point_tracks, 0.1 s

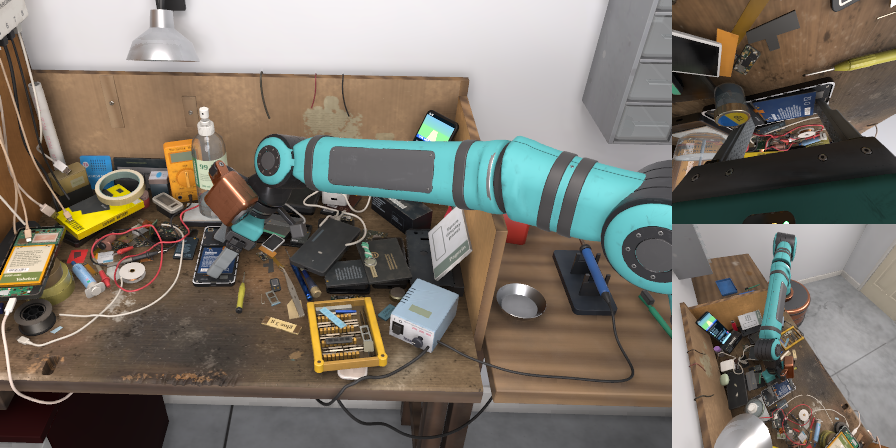R -206 49 1104, -58 66 48, 3 60 -80, 88. Camera 745, 1 -79 -62
0: (253.1, 204.9, 1.046)
1: (221.2, 232.2, 1.147)
2: (214.0, 271.4, 1.061)

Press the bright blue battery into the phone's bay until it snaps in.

0: (253.0, 205.3, 1.052)
1: (221.6, 233.4, 1.151)
2: (214.1, 271.2, 1.066)
